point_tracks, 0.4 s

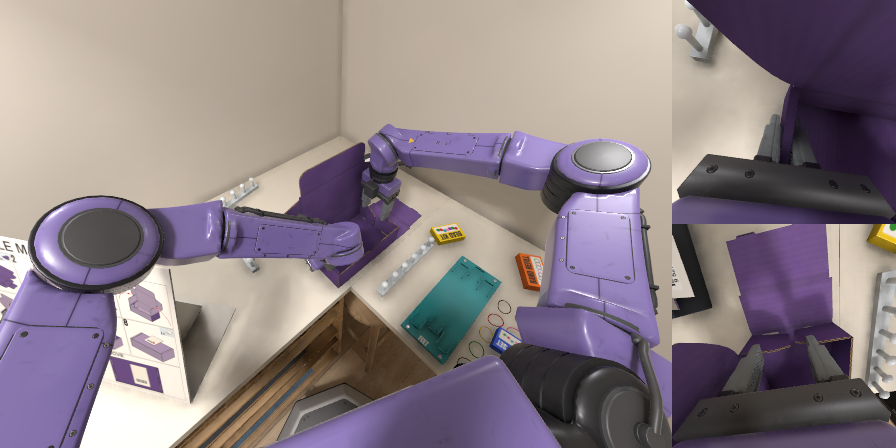R 115 -45 713, -1 63 78, 67 58 -46, 60. L -62 89 665, -35 25 90, 75 -51 43, 15. Base. Head -18 50. Camera 592, 0 -65 -76
0: (380.9, 175.6, 0.620)
1: (364.6, 200.2, 0.732)
2: (385.0, 215.4, 0.695)
10: (326.4, 248.8, 0.557)
11: (317.4, 252.0, 0.673)
12: (307.3, 259.3, 0.658)
base: (0.000, 0.000, 0.000)
head: (-0.314, 0.874)

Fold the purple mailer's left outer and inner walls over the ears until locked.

0: (380.4, 178.3, 0.630)
1: (364.7, 203.0, 0.741)
2: (385.1, 217.8, 0.702)
10: (329.0, 248.7, 0.555)
11: (319.9, 247.9, 0.675)
12: (304.3, 258.8, 0.651)
head: (-0.315, 0.875)
